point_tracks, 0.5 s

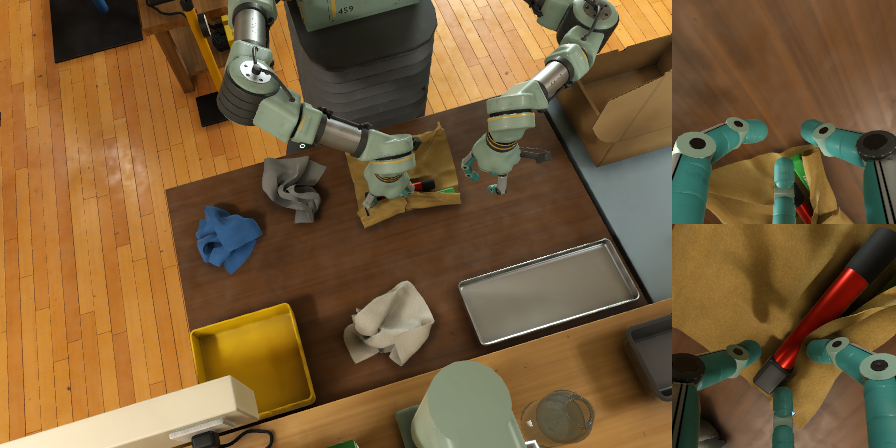R 106 -75 1255, 2 23 97, 33 92 -22, 45, tips 0 -30 147, 26 15 147, -28 15 147. L 329 -100 1214, 7 41 91, 27 87 -42, 33, tips 0 24 146, 21 -12 147, -21 -12 146. Base. Camera 1953, -7 -41 -91
0: (386.3, 172.9, 1.138)
1: (377.4, 176.6, 1.262)
2: (387.4, 202.9, 1.248)
3: (0.000, -0.030, 0.147)
4: (0.026, 0.015, 0.147)
5: (-0.028, 0.015, 0.147)
10: (497.1, 147.4, 1.105)
11: (491.1, 187.1, 1.203)
12: (481.8, 167.0, 1.225)
13: (0.000, 0.024, 0.146)
14: (0.021, -0.012, 0.147)
15: (-0.021, -0.012, 0.146)
base: (0.000, 0.000, 0.000)

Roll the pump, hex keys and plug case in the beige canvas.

0: (384.5, 168.8, 1.142)
1: (375.9, 173.2, 1.266)
2: (385.6, 198.9, 1.252)
5: (-0.026, 0.015, 0.146)
10: (497.1, 147.4, 1.105)
11: (491.2, 187.2, 1.203)
12: (481.8, 167.0, 1.225)
13: (0.000, 0.025, 0.146)
